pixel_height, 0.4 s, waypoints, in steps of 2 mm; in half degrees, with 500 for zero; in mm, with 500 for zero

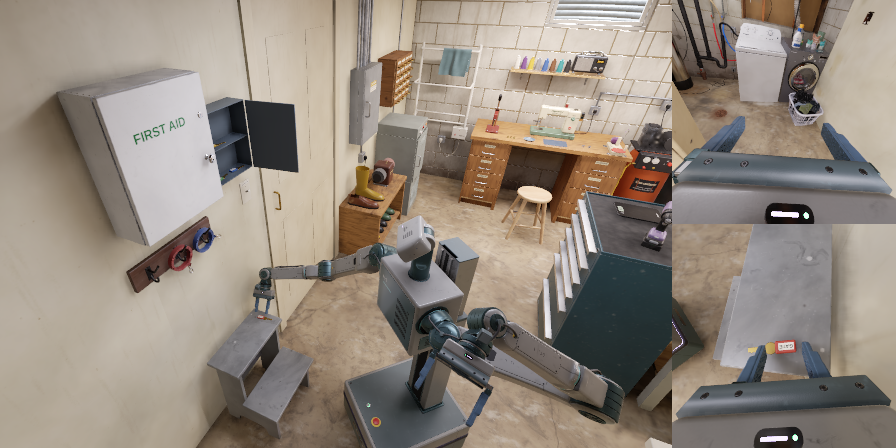R -412 1510 1376, -14 82 -56, -97 0 24, 51. L 234 743 422, -60 38 -70, -79 -11 61, 110. Camera 2051, 0 56 83, 100 0 0

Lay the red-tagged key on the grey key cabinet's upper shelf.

R259314260500499500500 L443400654500500500500
